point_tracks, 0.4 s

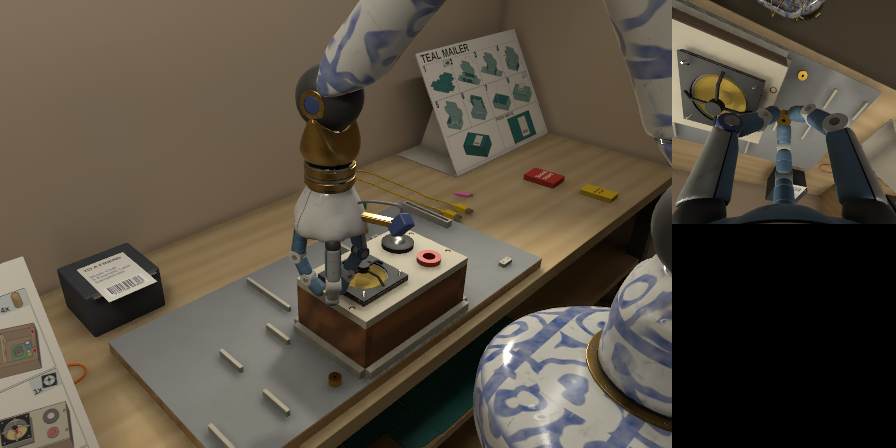R -7 83 750, 0 87 49, -82 28 -51, 12, tips 0 -14 146, 12 7 146, -12 7 146. Base. Camera 584, 0 -87 -49
0: (329.1, 204.4, 0.692)
1: (339.4, 283.5, 0.758)
2: (318.8, 291.9, 0.742)
3: (0.000, -0.014, 0.146)
4: (0.012, 0.007, 0.146)
5: (-0.012, 0.007, 0.146)
base: (0.000, 0.000, 0.000)

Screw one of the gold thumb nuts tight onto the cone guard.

0: (348.7, 197.6, 0.698)
1: (348.4, 276.6, 0.764)
2: (346.3, 285.4, 0.747)
3: (0.000, -0.005, 0.141)
4: (0.000, 0.001, 0.139)
5: (0.000, 0.000, 0.139)
